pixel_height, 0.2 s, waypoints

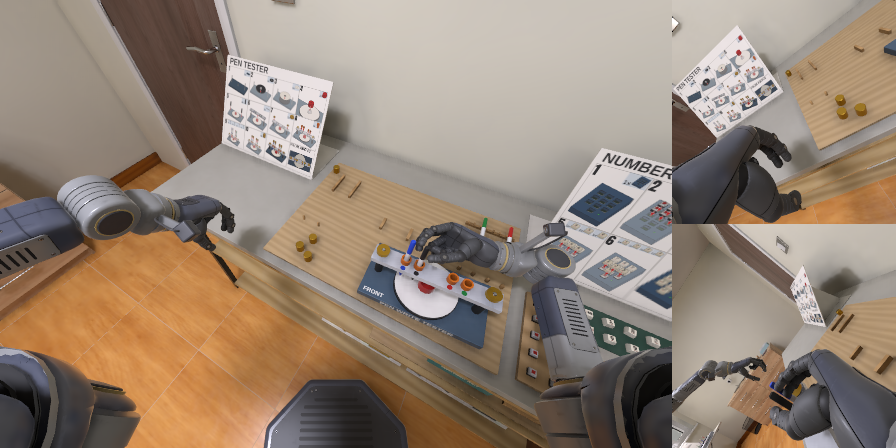R 183 430 271, -92 -3 -40, -40 2 92, 18, tips 15 30 124, 24 64 125, 6 64 126, -10 41 60, -22 41 54. L -261 465 331, 0 100 0, -38 0 -93, 38, tips 15 -20 125, 24 -74 125, 6 -73 125, -10 -40 66, -21 -39 59. Base. Head 0 52. Camera 593, 0 79 62, 100 0 0

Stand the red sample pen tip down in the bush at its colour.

R430249162500500500501t500500500i500500500m500501500r500500503l501498503 L218235128500500500501t500500500m500500500r500500500l500500500 B500500500
